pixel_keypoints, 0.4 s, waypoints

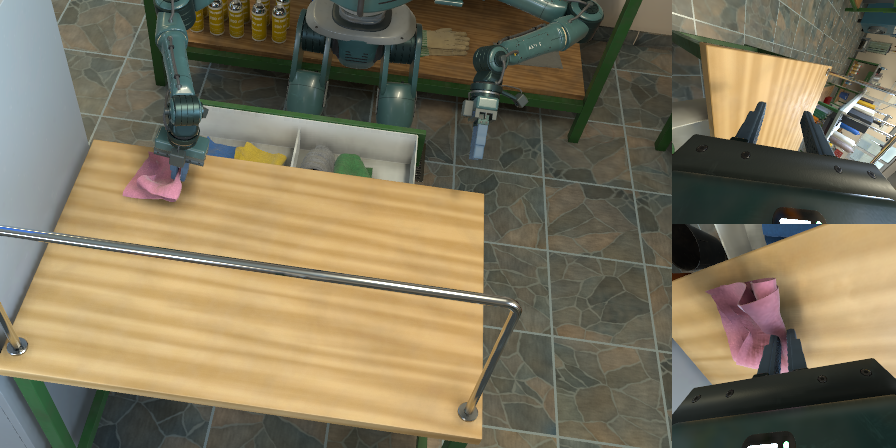R -359 -114 1791, -22 58 78, 96 25 9, 10. L 310 -155 1733, -14 99 5, -3 5 -100, 49. Base. Camera 2210, 7 -61 -79

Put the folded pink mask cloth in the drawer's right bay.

R340309459330364461341368461 L646314500 B500500500
